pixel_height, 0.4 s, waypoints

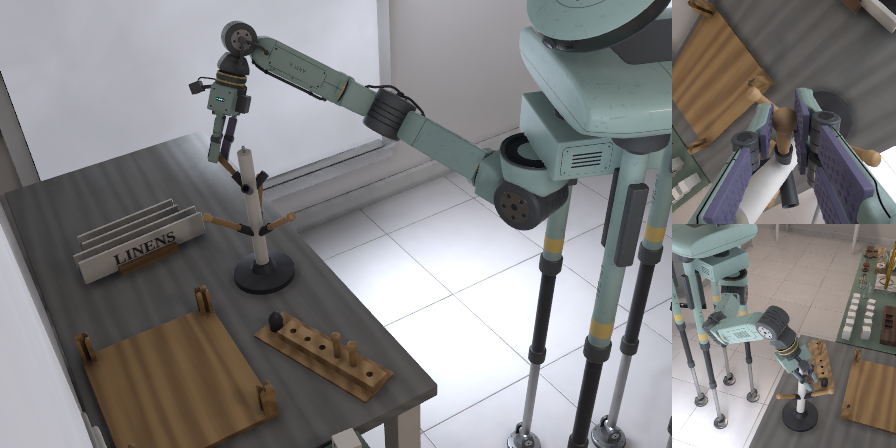R -314 796 1365, -30 89 -34, 18 40 90, 17. Base. Camera 1101, -4 59 81, 100 7 0

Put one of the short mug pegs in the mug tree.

R219156298500500500497 B500500500
